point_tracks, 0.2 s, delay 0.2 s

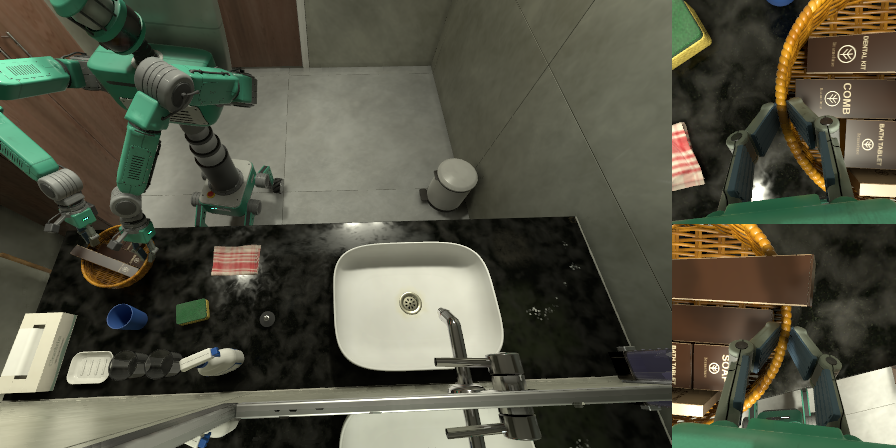R -804 58 999, -8 79 61, -90 -32 30, 9. L -607 108 977, -9 79 60, -99 -11 -1, 9. Base. Camera 1845, 1 -43 -90
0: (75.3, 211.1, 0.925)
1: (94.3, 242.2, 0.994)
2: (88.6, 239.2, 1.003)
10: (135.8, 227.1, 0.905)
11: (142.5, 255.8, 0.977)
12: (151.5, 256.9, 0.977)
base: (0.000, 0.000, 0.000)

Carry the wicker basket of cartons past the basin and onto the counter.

0: (89.4, 219.9, 0.981)
1: (105.6, 248.3, 1.051)
2: (101.8, 246.3, 1.057)
10: (146.9, 235.1, 0.961)
11: (153.8, 261.9, 1.033)
12: (159.7, 262.6, 1.033)
